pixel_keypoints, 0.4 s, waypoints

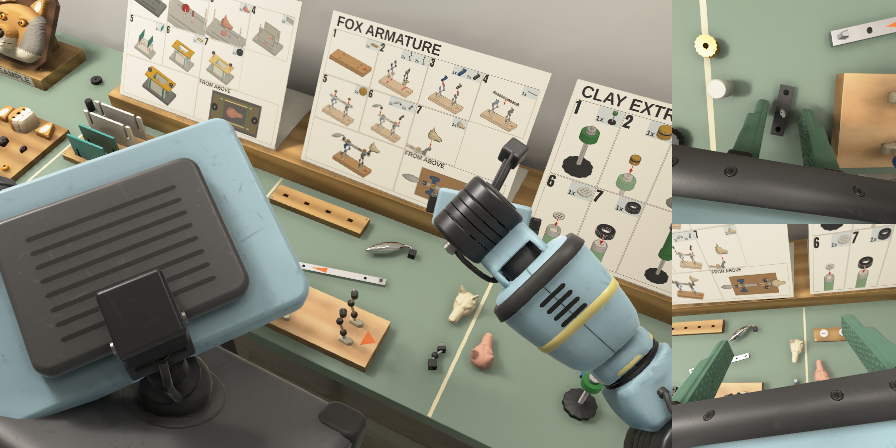R 204 -14 890, 26 -5 97, 94 23 -24, 110. L -179 93 1192, 23 42 88, 77 48 -43, 32. Base. Camera 991, -3 -65 -76

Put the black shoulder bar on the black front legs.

R643488500 L378544510 B500500500
